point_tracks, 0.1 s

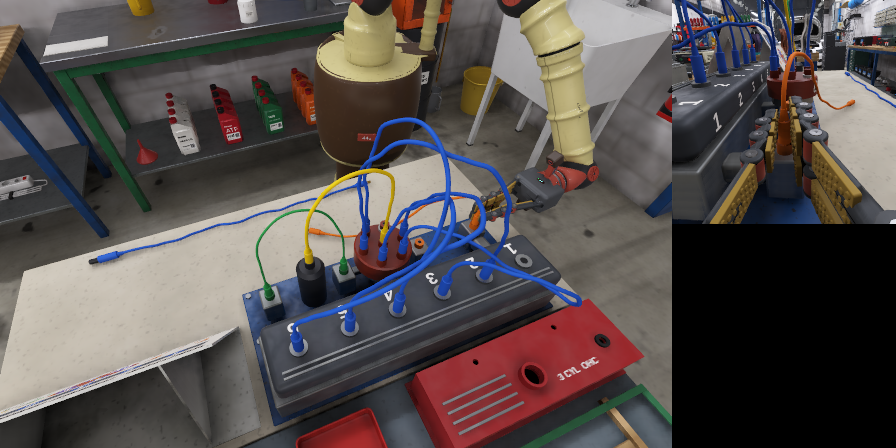R 313 -25 748, -90 35 -27, -44 -68 59, 13. Base. Camera 659, -2 -65 -76
0: (524.7, 192.7, 0.780)
1: (487.5, 216.4, 0.739)
2: (476.9, 206.2, 0.758)
base: (0.000, 0.000, 0.000)

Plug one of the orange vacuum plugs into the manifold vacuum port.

0: (524.7, 192.3, 0.780)
1: (490.2, 218.6, 0.734)
2: (474.2, 203.2, 0.763)
